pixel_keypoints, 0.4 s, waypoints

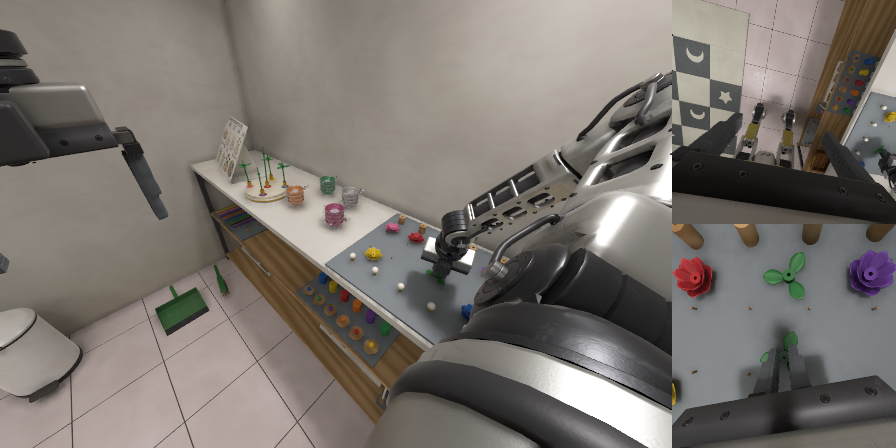R 293 135 631, 18 60 78, 86 30 -42, 14. L -247 5 221, 0 82 57, 71 -41 58, 110. Base. Head -45 35. Camera 501, 0 -82 -57

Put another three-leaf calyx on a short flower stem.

R582470424570513434578516447 L143295499 B500500500
